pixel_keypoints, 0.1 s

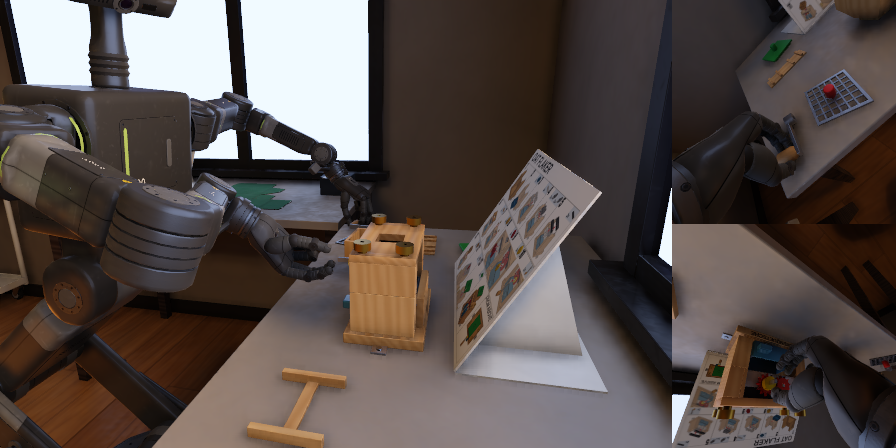R -19 59 762, 96 5 -26, 12 80 59, 27, tips 15 26 125, 24 68 126, 6 68 125, -10 40 66, -21 39 60. L 58 -4 1310, 2 96 27, -91 -10 41, 17, tips 15 -30 124, 24 -62 126, 6 -63 125, -10 -41 64, -21 -39 58. Base. Camera 377, -2 -96 -28

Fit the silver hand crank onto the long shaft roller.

R424543500486532498490566502t500500500i500500500m500500500r500500500l500500500 L518433498515491496521492501t502478492i498513496m500510496r500500497l501499497 B500500500
